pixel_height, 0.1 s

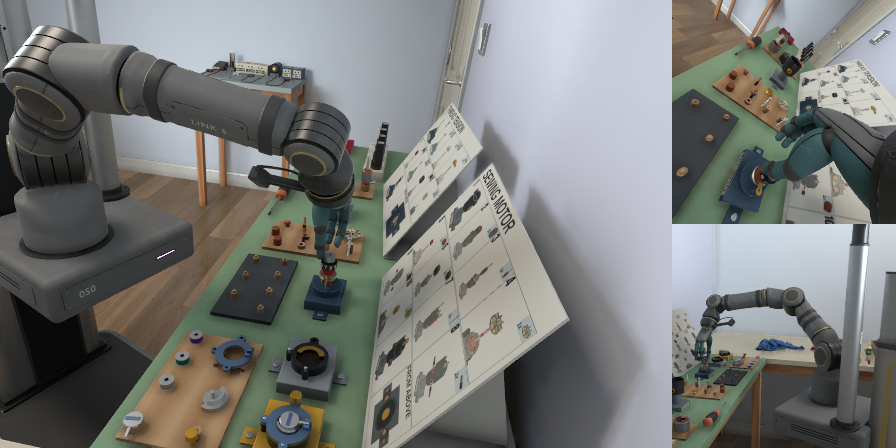R 18 329 582, 0 100 0, 37 0 93, 32, tips 14 15 105, 20 60 105, 5 59 106. Base. Camera 411, 4 45 89, 100 -9 0

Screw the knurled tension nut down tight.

R339242082500500500494t500505500i500501500m500500500 B500500500
